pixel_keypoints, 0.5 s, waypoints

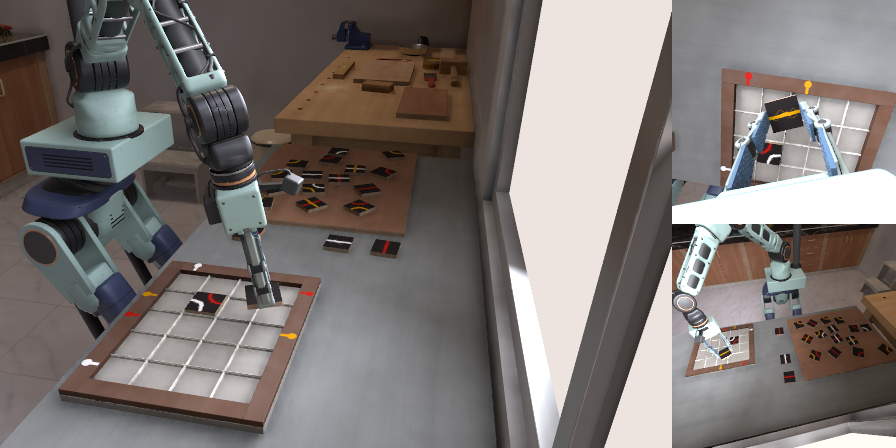R -117 94 875, 15 86 49, 21 46 -86, 54. Base. Camera 573, 2 -89 -45

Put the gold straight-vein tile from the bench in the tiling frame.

R395542424421627422409670421 B500500500
